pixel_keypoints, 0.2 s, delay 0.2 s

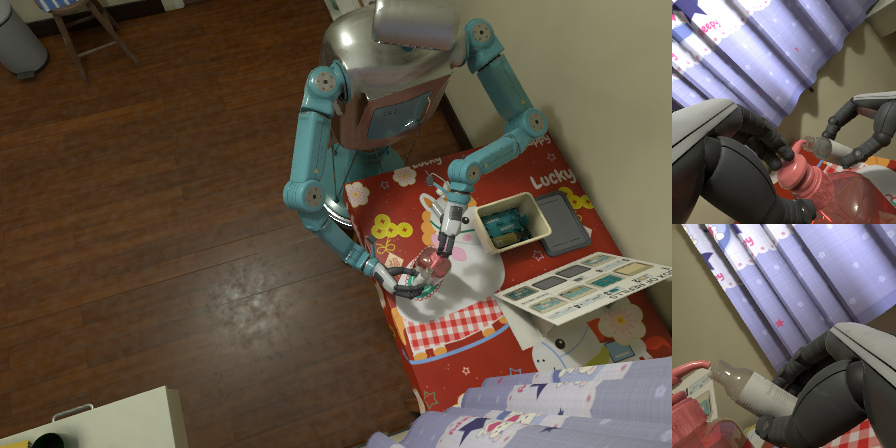R 251 173 1285, 100 2 7, 3 76 -65, 25, tips 15 26 124, 21 65 126, 4 66 125. L 307 61 1246, -9 69 72, 14 -71 69, 42, tips 15 -19 124, 21 -75 125, 4 -76 124. Base. Camera 2061, 3 -38 -93

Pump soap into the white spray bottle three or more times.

R544582494581576491584589498t502519494i500486496m500495499 L616487494604519493604539499t500500500i500500500m500501504 B500500500
